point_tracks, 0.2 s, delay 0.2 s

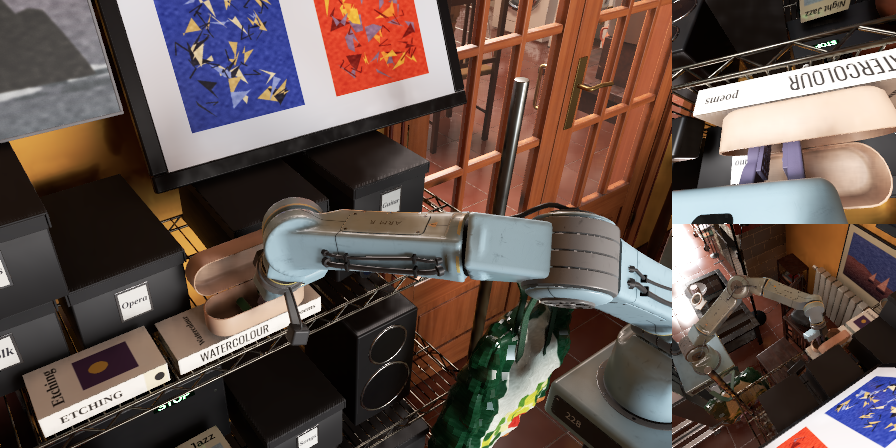R -105 116 936, -28 52 81, -81 32 -49, 13. Base. Camera 673, 0 -83 -56
0: (283.2, 262.3, 0.839)
1: (275.6, 294.7, 0.944)
2: (256.9, 303.0, 0.928)
base: (0.000, 0.000, 0.000)

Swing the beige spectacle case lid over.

0: (283.0, 260.0, 0.836)
1: (279.6, 291.0, 0.945)
2: (252.3, 303.0, 0.921)
